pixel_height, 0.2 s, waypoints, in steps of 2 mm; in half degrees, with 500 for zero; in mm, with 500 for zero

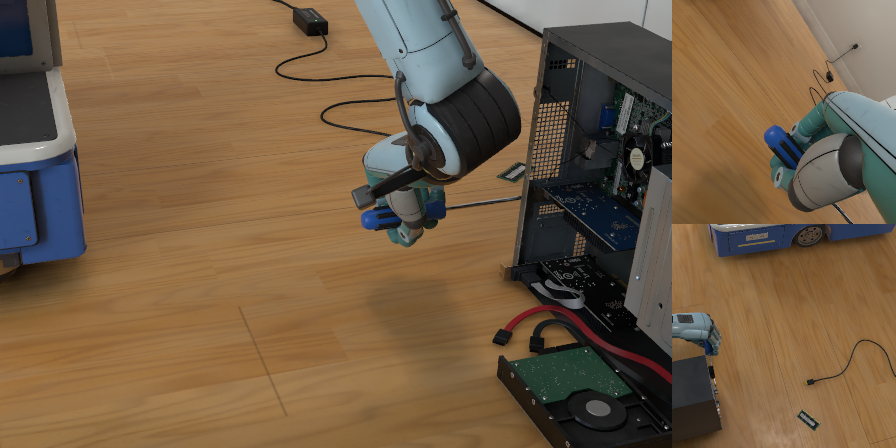R 91 504 916, 18 95 27, -43 -17 89, 0, tips 19 55 144, 24 65 148, 5 60 147, -15 62 145, -33 72 131. Camera 573, 1 47 88, 100 -3 0

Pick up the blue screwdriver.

R405234035t503520490i499482492m500499499r500498499l501499500
